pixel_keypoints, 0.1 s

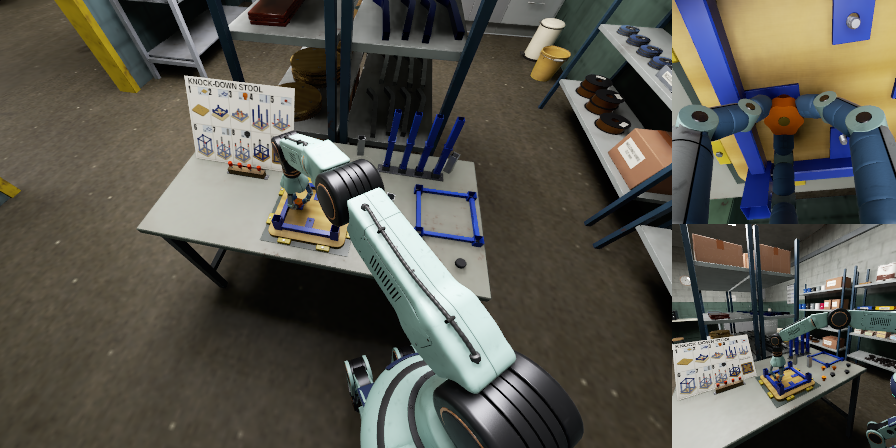R -140 -83 927, 0 56 83, 64 64 -43, 21, tips 0 -19 146, 16 9 146, -16 9 146. Base. Camera 783, 0 -55 -84

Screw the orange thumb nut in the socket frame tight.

R457430498459461495464468502t500510496i489492494m511493495 B500500500
